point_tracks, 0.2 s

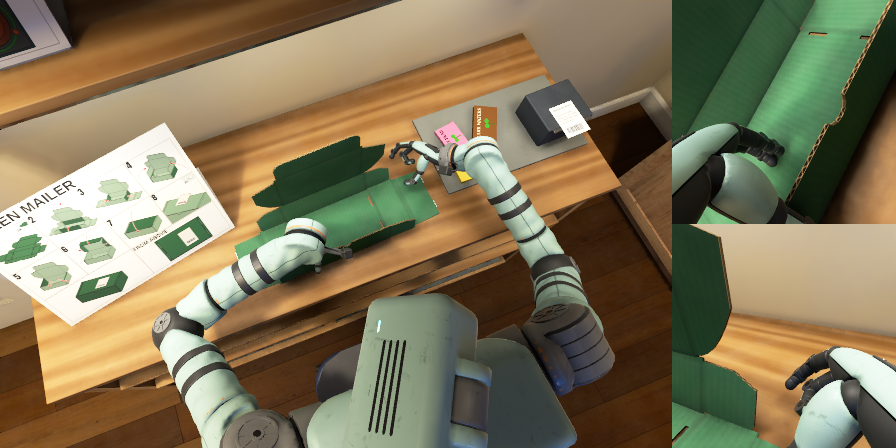R 151 -131 1067, -63 51 59, -41 -86 32, 43, tips 13 1 100, 13 77 101, 5 37 62. L -44 68 1011, 6 63 77, 9 77 -63, 76, tips 13 1 106, 18 -89 104, 4 -86 105. Base. Camera 1826, -3 -33 -94
0: (436.1, 136.7, 0.997)
1: (404.0, 178.9, 1.057)
2: (392.2, 157.4, 1.077)
3: (0.013, 0.001, 0.100)
4: (0.013, 0.077, 0.101)
5: (0.005, 0.037, 0.062)
10: (310.3, 219.1, 0.918)
11: (317.1, 270.6, 0.981)
12: (314.3, 236.2, 1.042)
13: (0.013, 0.001, 0.106)
14: (0.018, -0.089, 0.104)
15: (0.004, -0.086, 0.105)
base: (0.000, 0.000, 0.000)

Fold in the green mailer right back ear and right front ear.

0: (435.7, 136.4, 0.998)
1: (403.7, 178.7, 1.059)
2: (391.9, 157.2, 1.079)
3: (0.013, 0.002, 0.099)
10: (310.2, 220.2, 0.929)
11: (317.2, 273.1, 0.986)
12: (314.6, 238.2, 1.052)
13: (0.013, 0.012, 0.103)
14: (0.018, -0.089, 0.105)
15: (0.004, -0.099, 0.104)
